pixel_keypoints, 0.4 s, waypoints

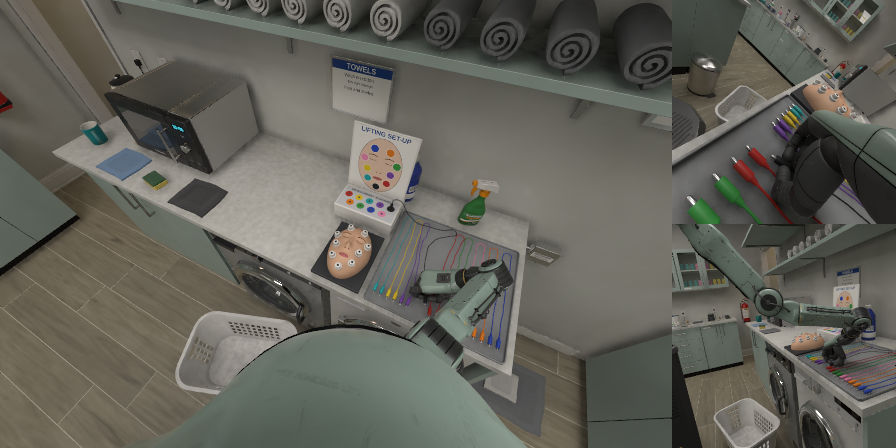R 306 255 950, -3 57 82, -96 -25 14, 1, tips 22 41 129, 24 71 130, 8 52 90, -13 48 79. Base. Camera 911, 0 -61 -80

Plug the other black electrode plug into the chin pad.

R598589502588610503585608501t500502499i500495499m500500497r500500498
